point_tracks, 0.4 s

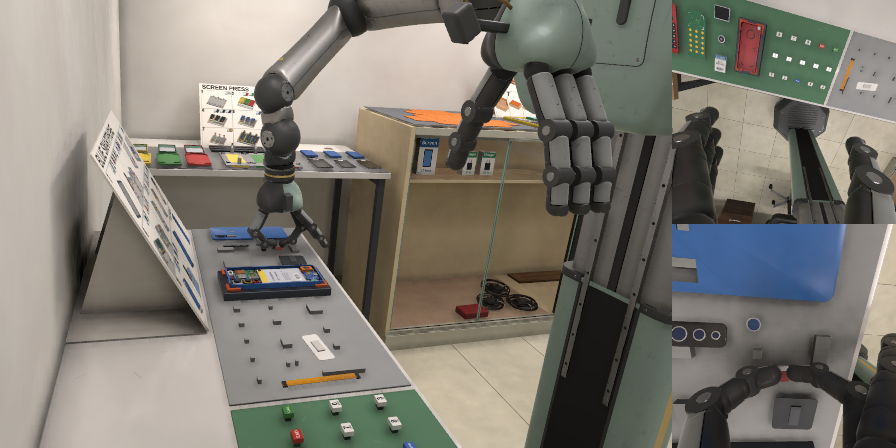R -120 48 1163, -6 93 37, 90 -11 42, 4, tips 0 -12 129, 23 97 134, 0 10 131, -23 95 135. L 153 -46 492, -8 95 30, -44 -31 84, 126, tips 0 76 145, 23 -74 147, 0 -74 147, -23 -74 147. Base. Camera 1282, 9 -95 -30
0: (278.2, 191.3, 1.119)
1: (271.4, 247.1, 1.158)
2: (282.3, 245.6, 1.168)
3: (0.000, -0.012, 0.129)
4: (0.023, 0.097, 0.134)
5: (0.000, 0.010, 0.131)
6: (-0.023, 0.095, 0.135)
10: (537.0, 25.7, 0.456)
11: (458.0, 153.7, 0.553)
12: (578.1, 192.4, 0.430)
13: (0.000, 0.076, 0.145)
14: (0.023, -0.074, 0.147)
15: (0.000, -0.074, 0.147)
16: (-0.023, -0.074, 0.147)
base: (0.000, 0.000, 0.000)

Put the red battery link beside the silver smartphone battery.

0: (278.4, 187.6, 1.116)
1: (272.5, 243.5, 1.156)
2: (281.6, 242.3, 1.165)
3: (0.000, -0.009, 0.127)
4: (0.023, 0.091, 0.139)
5: (0.000, 0.004, 0.128)
6: (-0.023, 0.089, 0.139)
10: (538.3, 25.6, 0.455)
11: (458.8, 153.4, 0.553)
12: (579.1, 192.4, 0.430)
